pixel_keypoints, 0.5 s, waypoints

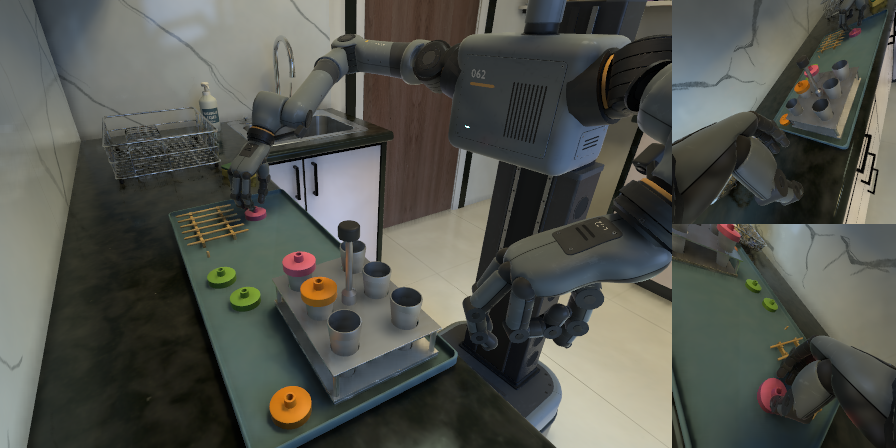R -192 -54 902, 0 88 47, -51 41 -76, 25, tips 17 25 123, 25 68 124, 6 67 124, -13 40 67. L 184 103 372, 1 87 49, 99 4 -10, 54, tips 17 -11 124, 27 -82 125, 6 -82 124, -13 -40 67. Base. Camera 428, -2 -88 -48

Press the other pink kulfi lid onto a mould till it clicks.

R413399507424468502414476511t500505500i500495500m500491500r500500499 L720496500729661500644653501t500500500i500500500m500500500r500500500 B500500500
